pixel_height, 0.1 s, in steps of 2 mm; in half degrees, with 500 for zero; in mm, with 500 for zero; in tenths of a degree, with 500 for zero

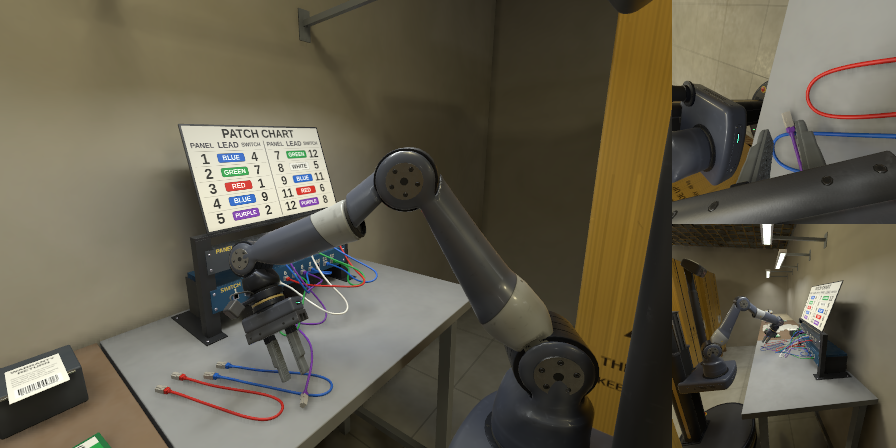R -90 393 538, 37 82 -44, -89 45 9, 28. Base. Camera 1298, -1 22 97, 100 3 0

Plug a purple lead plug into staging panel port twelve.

R293371451500500501500 B500500500
